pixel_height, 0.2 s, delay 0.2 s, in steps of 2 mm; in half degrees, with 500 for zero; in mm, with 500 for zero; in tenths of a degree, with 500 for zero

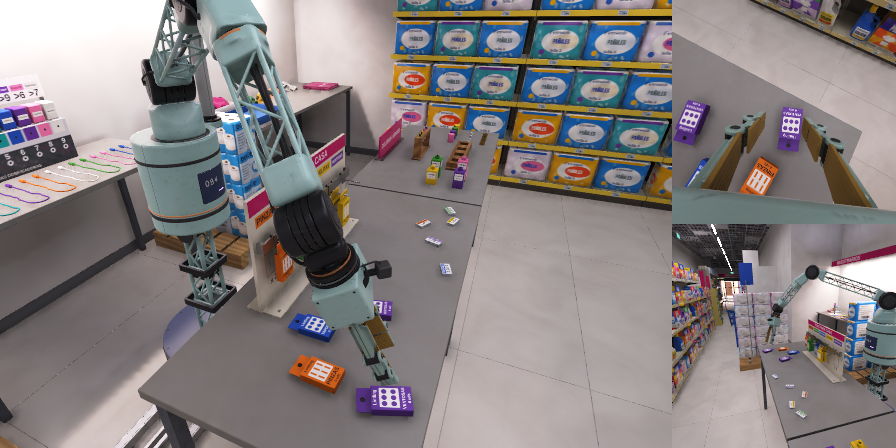R 88 602 522, 40 92 3, -4 5 -100, 74. Base. Camera 1574, -1 50 87, 100 1 0

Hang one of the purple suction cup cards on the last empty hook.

R383366481493500491500 B500500500
